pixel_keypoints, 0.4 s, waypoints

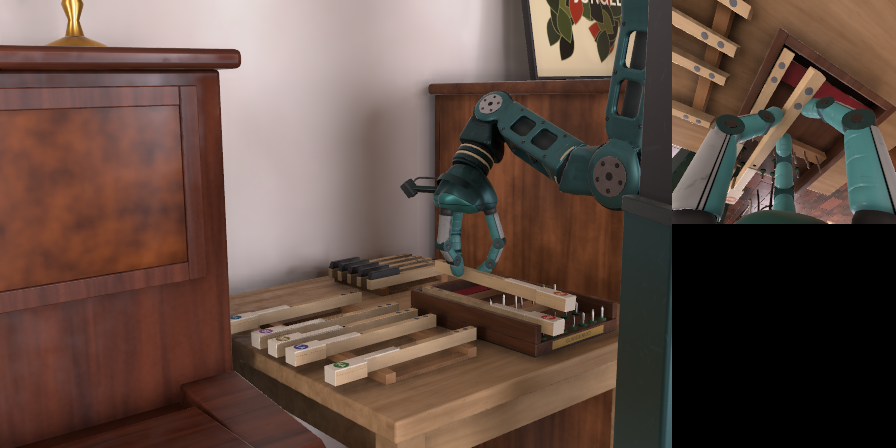R 201 67 1209, 1 98 20, 80 -13 59, 28, tips 0 -10 153, 25 14 153, -25 14 153. Base. Camera 371, -2 -98 -17

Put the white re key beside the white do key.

R625462501617576506633570498t500513493i495497498m505497498 B500500500
